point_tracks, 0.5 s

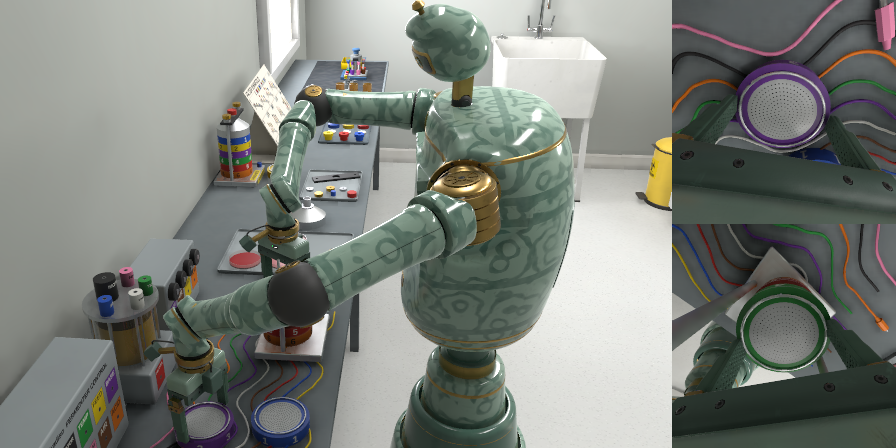R -109 135 1465, 1 90 44, -76 -28 59, 96. L -247 357 1260, 3 90 43, 49 -39 78, 105. Base. Camera 920, -1 -89 -45
0: (281.9, 236.0, 1.412)
1: (304.2, 294.4, 1.431)
2: (265.9, 276.5, 1.499)
10: (194.9, 362.5, 1.208)
11: (223.3, 395.0, 1.309)
12: (180.1, 436.2, 1.211)
base: (0.000, 0.000, 0.000)

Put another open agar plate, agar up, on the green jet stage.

0: (282.2, 241.0, 1.417)
1: (302.7, 298.6, 1.438)
2: (267.4, 281.7, 1.502)
10: (194.6, 362.4, 1.208)
11: (223.0, 394.8, 1.309)
12: (179.8, 436.1, 1.211)
